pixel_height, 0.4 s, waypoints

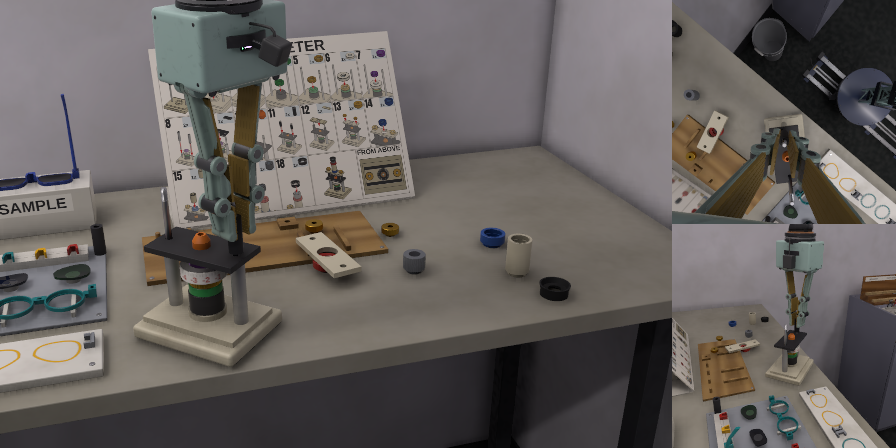R -124 376 833, -1 100 0, -68 -1 -74, 15. Base. Camera 547, 0 42 91, 100 1 0

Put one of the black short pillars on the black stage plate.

R233219165500500499485 B500500500
